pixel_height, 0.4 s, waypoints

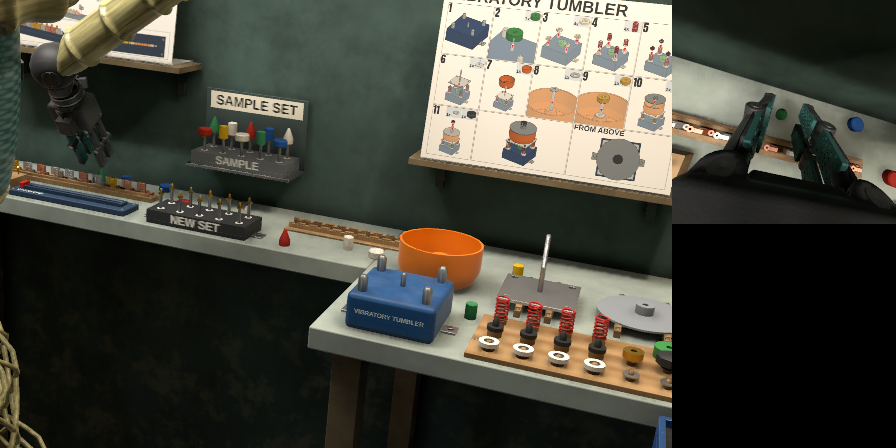R -464 449 1804, 19 82 54, 95 0 -33, 34. Camera 520, 2 30 95, 100 -8 0

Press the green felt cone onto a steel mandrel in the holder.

R102167030500500500500
